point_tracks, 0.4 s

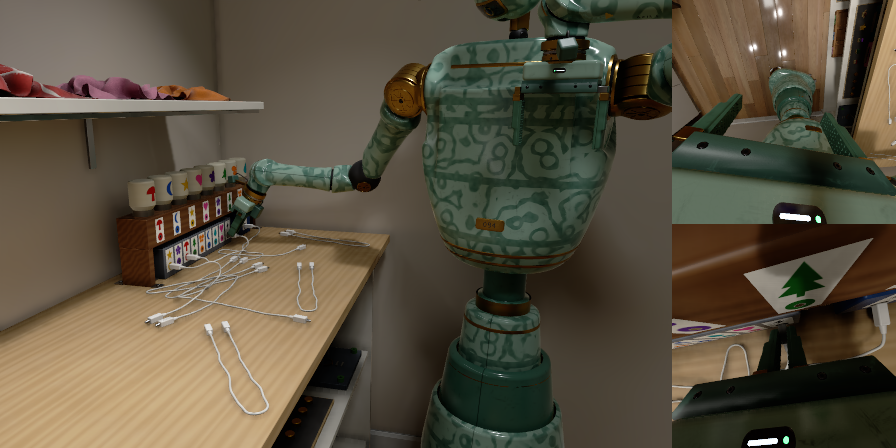R -309 22 1557, -49 81 31, 24 -22 95, 11. L 356 -136 837, 0 97 23, -83 -13 54, 110. Base. Camera 412, 0 -97 -22
0: (250.3, 197.3, 1.520)
1: (230.5, 231.4, 1.543)
2: (234.9, 229.1, 1.572)
10: (562.2, 61.5, 0.810)
11: (513.8, 137.3, 0.872)
12: (599.1, 140.5, 0.802)
base: (0.000, 0.000, 0.000)

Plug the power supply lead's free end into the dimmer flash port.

0: (251.1, 197.7, 1.519)
1: (231.9, 231.2, 1.547)
2: (234.7, 229.7, 1.566)
10: (561.4, 61.4, 0.810)
11: (513.2, 137.2, 0.872)
12: (598.4, 140.3, 0.802)
